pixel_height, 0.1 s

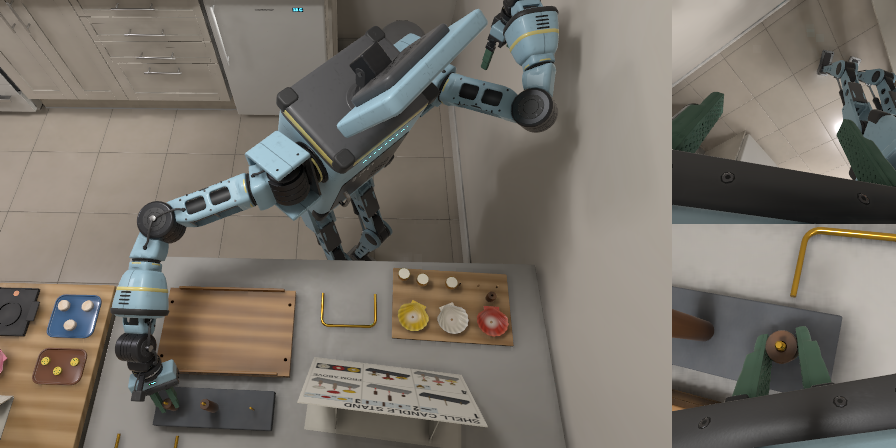R -465 1299 133, 20 82 -54, -94 -1 -35, 24. L 454 1003 1061, -1 100 1, -73 0 -68, 110. Base. Camera 1378, -2 89 45, 100 2 0

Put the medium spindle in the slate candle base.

R168404077500500500494 L497054374
